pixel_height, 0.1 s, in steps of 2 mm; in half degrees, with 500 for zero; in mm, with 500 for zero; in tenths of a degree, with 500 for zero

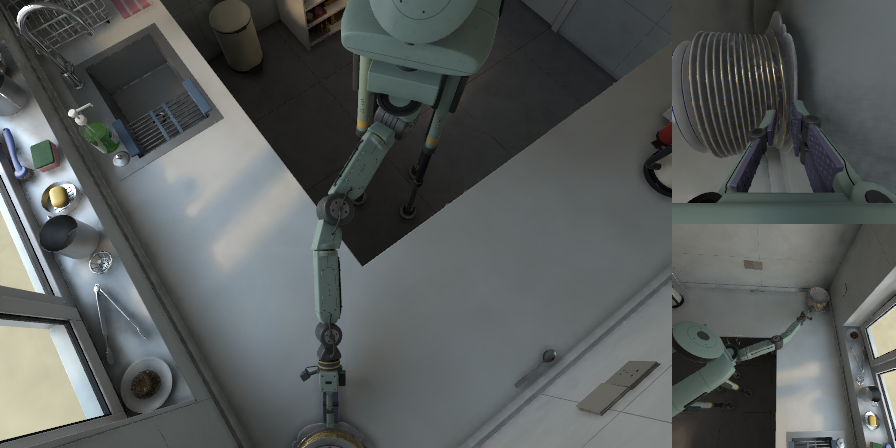R -72 1212 -182, 1 29 -96, 0 96 29, 19. Base. Camera 2053, -4 95 32, 100 5 0

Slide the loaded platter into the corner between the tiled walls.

R330423420498501500499 B500500500
